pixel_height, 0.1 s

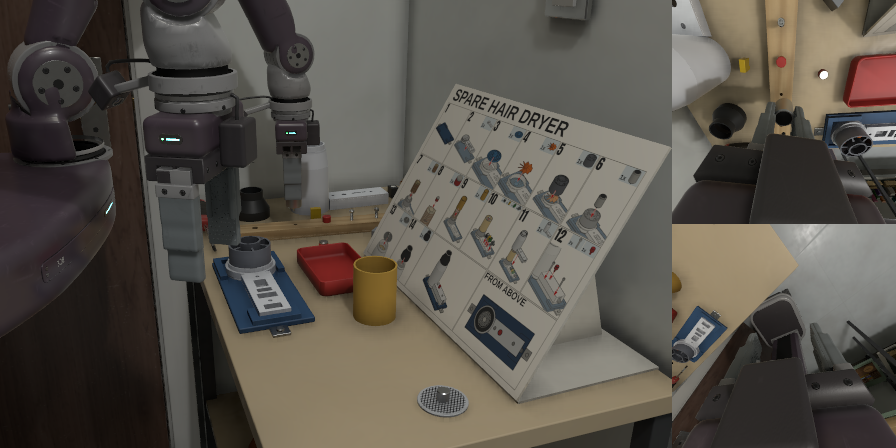R -113 227 543, 1 100 0, -22 0 -97, 71. L -73 346 1081, 0 100 0, 6 0 -100, 26. Base. Camera 429, 0 35 94, 100 0 0

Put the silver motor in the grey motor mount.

R206247203500500500500 L283178112500500500474 B500500500
